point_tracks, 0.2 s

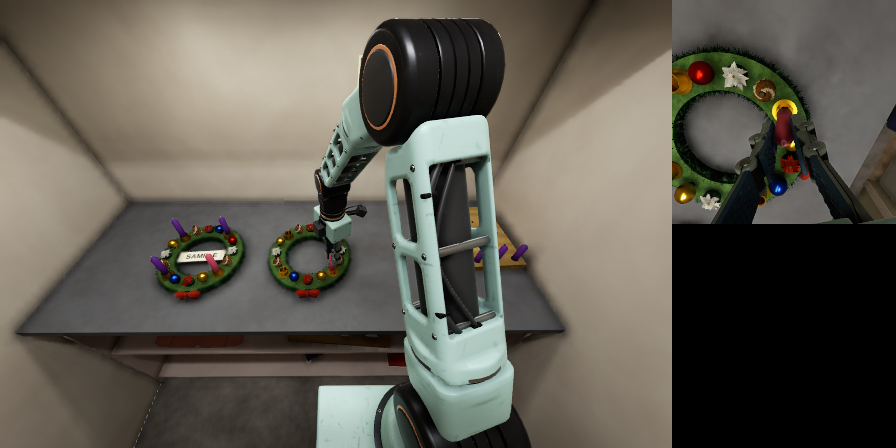R -10 98 756, -1 69 72, 55 60 -58, 19. Base. Camera 727, 0 -70 -72
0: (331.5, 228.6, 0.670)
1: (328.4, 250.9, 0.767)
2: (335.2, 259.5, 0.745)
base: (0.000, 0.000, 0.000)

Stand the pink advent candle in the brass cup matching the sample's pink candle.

0: (331.3, 229.3, 0.672)
1: (329.0, 252.4, 0.767)
2: (334.5, 259.1, 0.749)
